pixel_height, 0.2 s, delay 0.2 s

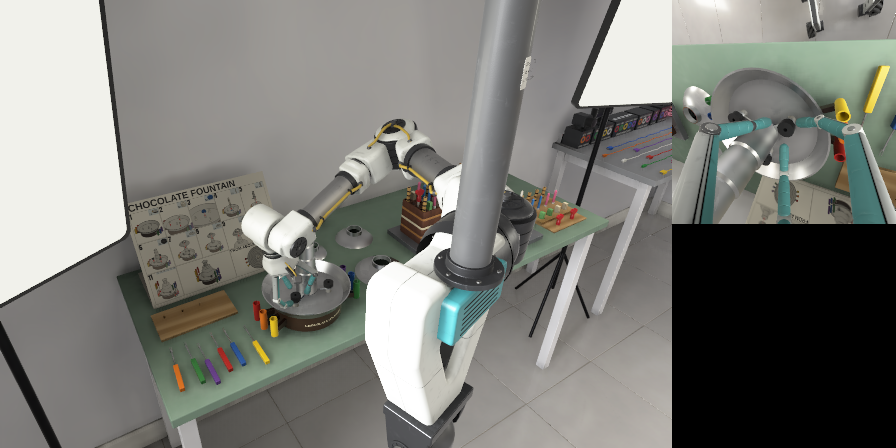R -100 803 964, 16 92 35, -98 19 -5, 43, tips 0 -29 199, 24 14 199, -24 14 199. Base. Camera 907, 0 52 85, 100 -1 0

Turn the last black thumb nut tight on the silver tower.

R296292103499493497501t500500500i500499500m500500500 B500500500
